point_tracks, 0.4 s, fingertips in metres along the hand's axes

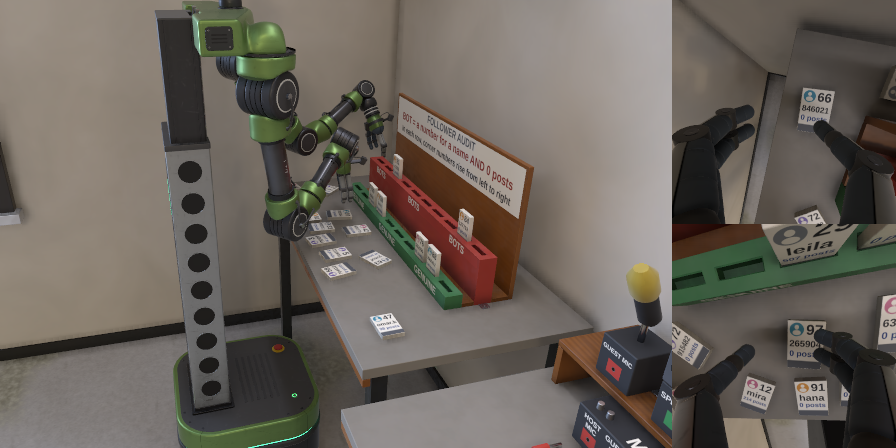R 27 -108 1976, 7 83 55, 22 52 -82, 65, tips 0 -41 145, 12 41 147, -12 41 147. L 169 -298 2298, 16 78 61, 40 51 -76, 65, tips 0 42 145, 12 -40 147, -12 -40 147. Base. Camera 824, 1 -90 -43
0: (340.6, 160.4, 1.911)
1: (340.1, 185.8, 2.011)
2: (345.8, 197.6, 1.942)
3 thumb: (0.000, -0.041, 0.145)
4 index: (0.012, 0.041, 0.147)
5 middle: (-0.012, 0.041, 0.147)
10: (373.7, 121.8, 2.225)
11: (382.3, 152.8, 2.266)
12: (372.6, 144.0, 2.331)
13 thumb: (0.000, 0.042, 0.145)
14 index: (0.012, -0.040, 0.147)
15 middle: (-0.012, -0.040, 0.147)
base: (0.000, 0.000, 0.000)

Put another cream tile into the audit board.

0: (344.0, 169.1, 1.913)
1: (341.5, 197.4, 2.003)
2: (345.1, 207.2, 1.927)
4 index: (0.012, 0.040, 0.147)
5 middle: (-0.012, 0.040, 0.147)
10: (388.4, 137.2, 2.245)
11: (391.9, 169.7, 2.261)
12: (382.1, 162.8, 2.332)
13 thumb: (0.000, 0.041, 0.145)
14 index: (0.012, -0.041, 0.147)
